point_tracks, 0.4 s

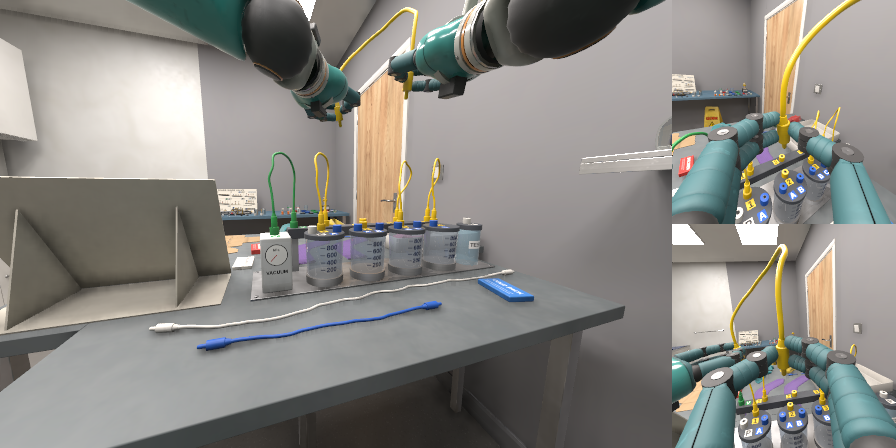R 124 -240 372, -16 -35 92, 98 0 17, 7, tips 0 -14 144, 12 8 146, -12 11 145. L 3 -232 463, 27 -16 95, 96 0 -28, 7, tips 0 12 145, 12 -11 146, -12 -12 147. Base. Camera 240, 0 -99 -14
0: (460.2, 50.3, 0.261)
1: (403.3, 75.0, 0.370)
2: (418.6, 76.9, 0.374)
3: (0.000, -0.014, 0.144)
4: (0.012, 0.008, 0.146)
5: (-0.012, 0.011, 0.145)
10: (315.5, 83.8, 0.350)
11: (342.8, 107.9, 0.460)
12: (330.1, 109.7, 0.467)
13: (0.000, 0.012, 0.145)
14: (0.012, -0.011, 0.146)
15: (-0.012, -0.012, 0.147)
base: (0.000, 0.000, 0.000)

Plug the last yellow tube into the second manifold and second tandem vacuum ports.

0: (460.6, 49.9, 0.261)
1: (405.6, 75.0, 0.370)
2: (416.9, 76.4, 0.374)
3: (0.000, 0.004, 0.136)
4: (0.012, -0.008, 0.139)
5: (-0.012, 0.000, 0.140)
10: (315.7, 83.5, 0.349)
11: (341.4, 107.8, 0.460)
12: (331.9, 109.2, 0.466)
13: (0.000, -0.015, 0.129)
14: (0.012, 0.010, 0.136)
15: (-0.012, 0.011, 0.135)
base: (0.065, -0.059, 0.054)
